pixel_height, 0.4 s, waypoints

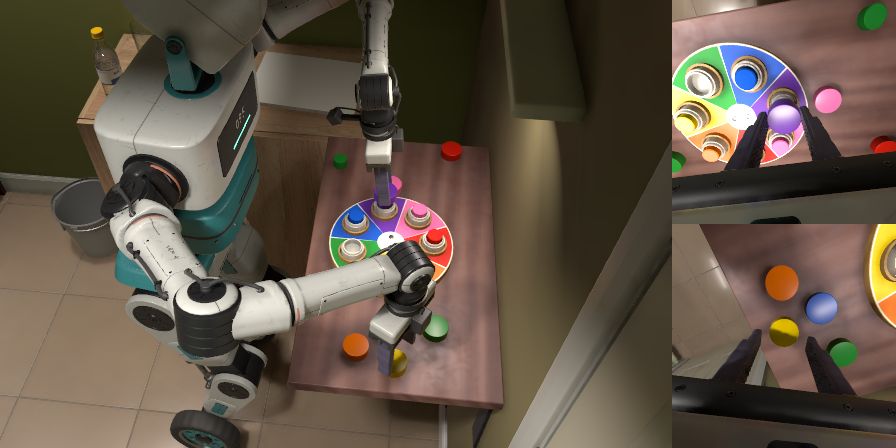R 107 1039 569, 0 100 0, 59 0 81, 66. L 101 1010 934, 12 99 -1, 10 0 99, 48. Base. Camera 1094, 0 77 64, 100 0 0

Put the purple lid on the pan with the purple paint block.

R394359023500500500500 L384197061500500500491
